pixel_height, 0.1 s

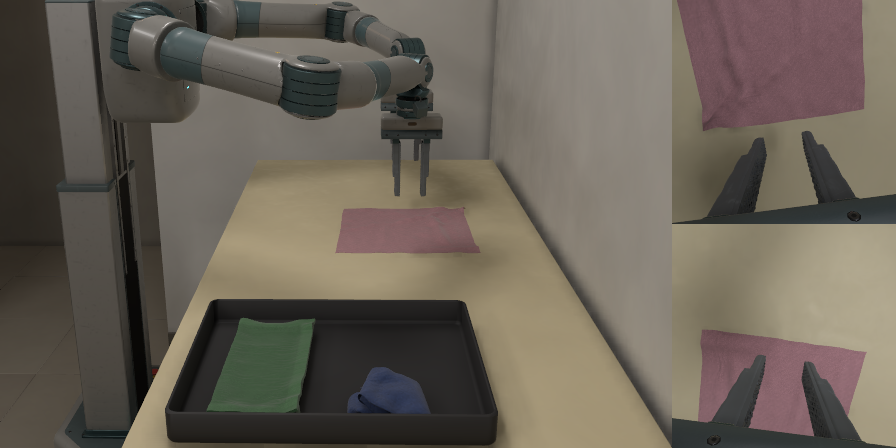R 158 506 1690, 0 100 0, -100 0 3, 44. L 173 507 2002, -1 100 0, -100 -1 3, 44. Base. Camera 653, 0 33 95, 100 1 0

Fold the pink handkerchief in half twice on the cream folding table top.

R408216083500501500500 L405179082501500500500 B500500500
